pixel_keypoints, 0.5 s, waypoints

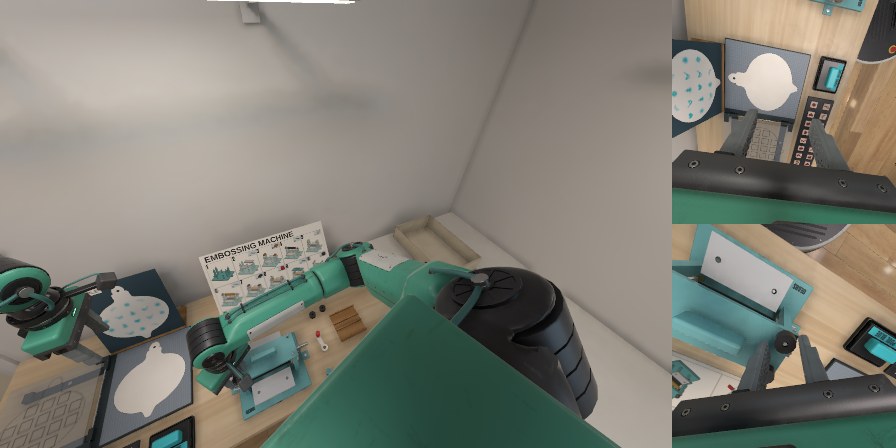R -259 393 615, -2 75 66, -43 59 -68, 33. L -496 246 491, 0 75 66, 43 60 -67, 59. Base. Camera 843, 0 -75 -66

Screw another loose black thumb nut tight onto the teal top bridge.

R392673482410686487400719481 L216632499 B500500500
